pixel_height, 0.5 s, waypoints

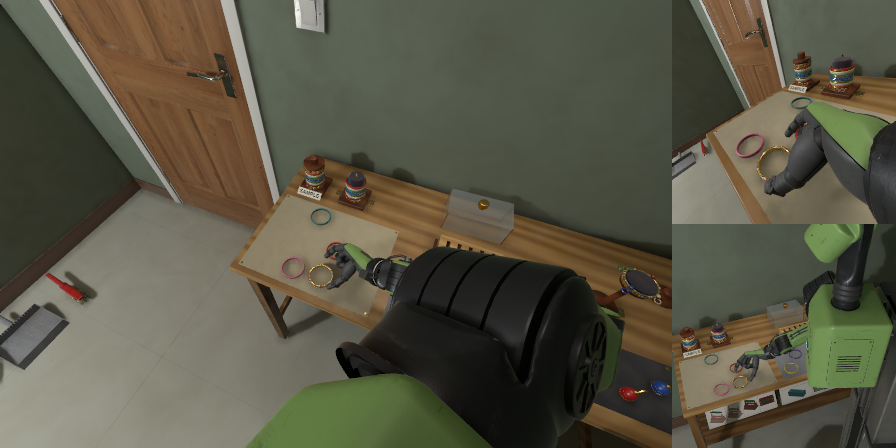R -17 691 361, -71 70 -7, -10 0 100, 51, tips 15 2 125, 15 92 125, 7 43 74, -10 40 65. Base. Head -46 54. Camera 735, 0 80 59, 100 0 0

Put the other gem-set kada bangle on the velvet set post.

R322274014500508497501t500500500m500500500r500500500 B500500500 E500500
